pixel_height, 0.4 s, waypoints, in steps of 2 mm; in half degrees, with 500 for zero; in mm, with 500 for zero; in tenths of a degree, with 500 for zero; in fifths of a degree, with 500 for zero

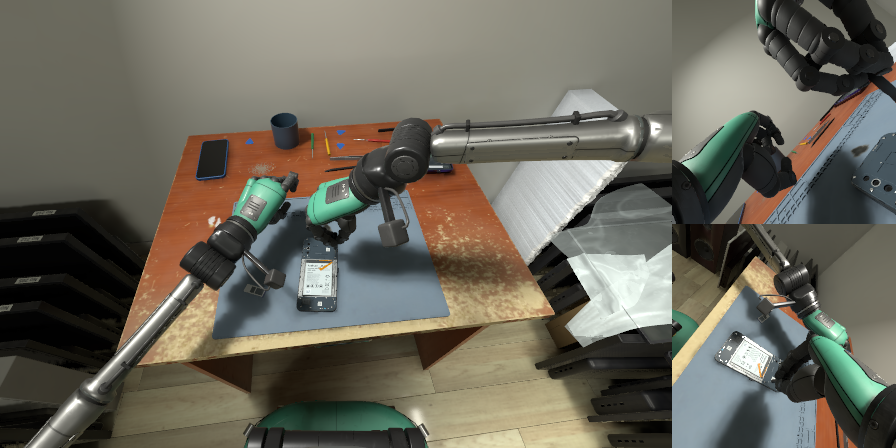R -3 414 278, 8 99 7, -99 7 9, 0, tips 13 38 124, 21 48 122, 4 54 123, -9 33 67, -19 34 62. L -94 433 400, 26 63 73, -38 76 -52, 10, tips 17 -29 107, 18 -65 108, 6 -43 74, -10 -40 66, -21 -40 60. Base. Head 0 44. Camera 1257, 0 80 60, 100 0 0

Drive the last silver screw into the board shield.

R332238422500533500501t498508497i500499500m501495498r500500500l501500500 L290195412500500500499t500500500i500501500m500500500r500500499l500500500 B500500500 E500500
